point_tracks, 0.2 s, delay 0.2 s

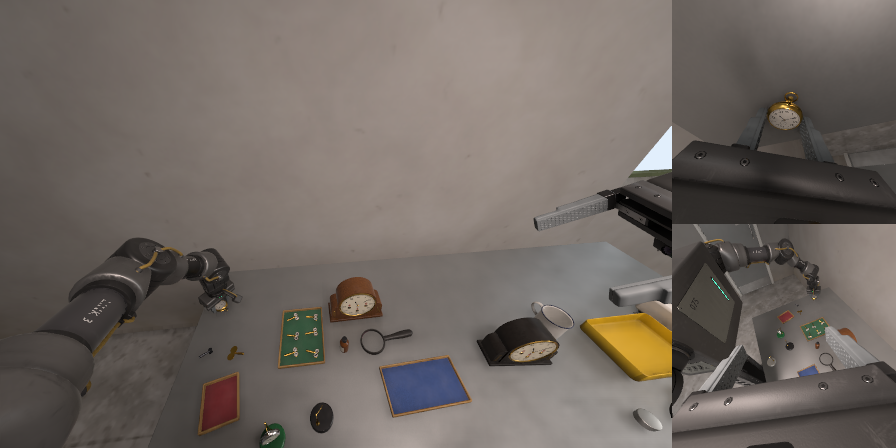R 285 32 262, -85 37 37, 10 -58 81, 110. L -453 313 874, -26 67 70, -53 51 -68, 47. Base. Camera 790, 0 -80 -60
0: (734.0, 210.0, 0.217)
1: (633.2, 297.6, 0.209)
2: (542.6, 218.7, 0.314)
10: (215.7, 289.0, 0.791)
11: (211.3, 309.8, 0.852)
12: (226.4, 296.9, 0.897)
base: (0.000, 0.000, 0.000)

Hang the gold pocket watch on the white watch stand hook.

0: (734.1, 210.0, 0.217)
1: (633.3, 297.7, 0.209)
2: (542.5, 218.7, 0.314)
10: (213.4, 284.4, 0.776)
11: (210.0, 305.2, 0.839)
12: (223.9, 293.7, 0.880)
